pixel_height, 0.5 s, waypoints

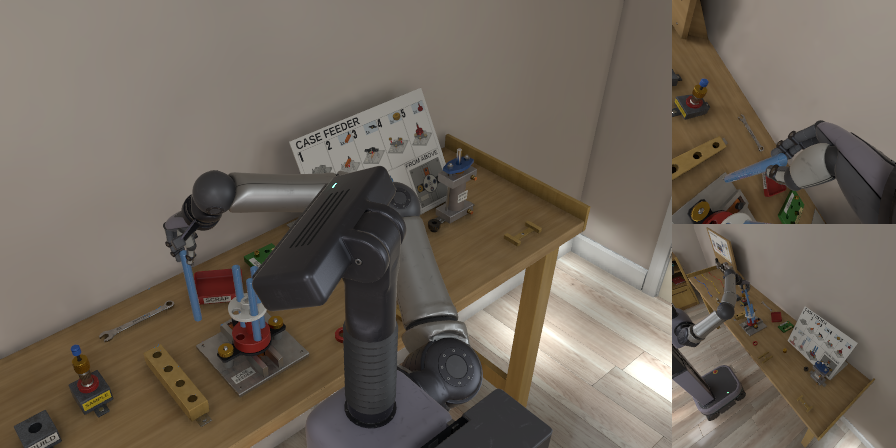R -296 800 982, -1 100 1, -76 -1 65, 9, tips 13 28 105, 20 50 106, 6 49 106, -9 35 49. Base. Camera 1079, -2 60 80, 100 3 0

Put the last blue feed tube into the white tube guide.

R223235321501506500491t501509498i499497498m500497499r500499501 B500501500
